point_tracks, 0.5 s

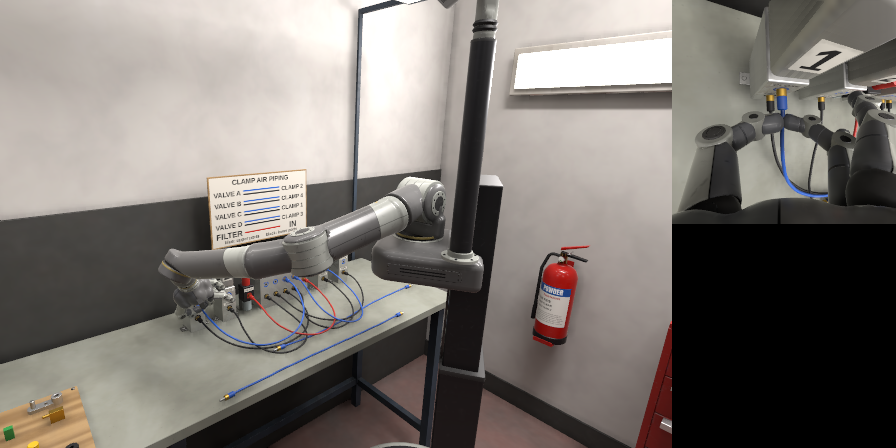R -442 278 1279, -6 59 81, 76 -50 42, 0, tips 0 -12 159, 30 92 177, 0 8 163, -30 92 178. Base. Camera 720, 2 -96 -27
0: (192.1, 291.1, 1.182)
1: (198.1, 309.1, 1.274)
2: (203.6, 305.6, 1.283)
3: (0.000, -0.012, 0.159)
4: (0.030, 0.092, 0.177)
5: (0.000, 0.008, 0.163)
6: (-0.030, 0.092, 0.178)
base: (0.000, 0.000, 0.000)

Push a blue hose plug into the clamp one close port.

0: (192.3, 291.2, 1.181)
1: (195.9, 310.8, 1.271)
2: (206.2, 304.1, 1.286)
3: (0.000, -0.021, 0.158)
4: (0.030, 0.119, 0.162)
5: (0.000, 0.020, 0.160)
6: (-0.030, 0.120, 0.160)
base: (0.000, 0.000, 0.001)
